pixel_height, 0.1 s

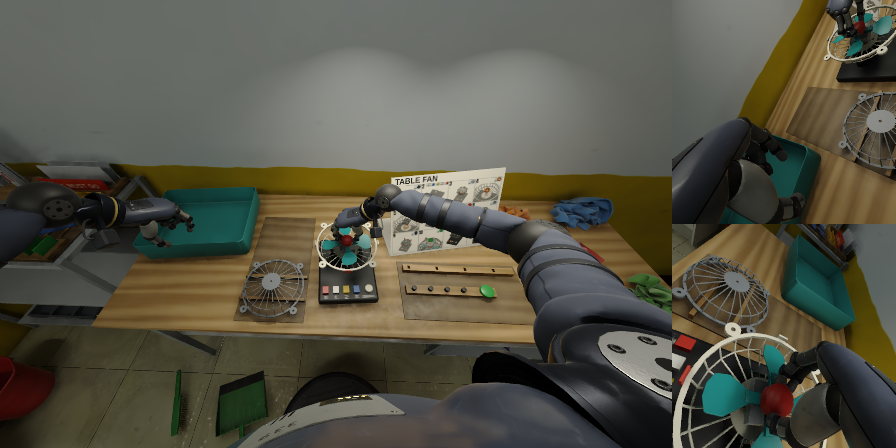R 37 605 435, 2 100 1, -97 2 22, 30, tips 14 24 124, 24 69 125, 6 69 125, -10 43 56, -22 42 51. L -392 447 331, -7 100 5, -58 0 -82, 26, tips 15 -19 124, 15 -76 125, 6 -44 74, -10 -40 66, -21 -39 60. Camera 751, 0 77 64, 100 0 0

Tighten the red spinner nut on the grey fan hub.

R346238145500545500485t504529490i498484496m501487495r500500500l501499501 L177234304500500500501t500500500i500500500m500500500r500500500l500500500
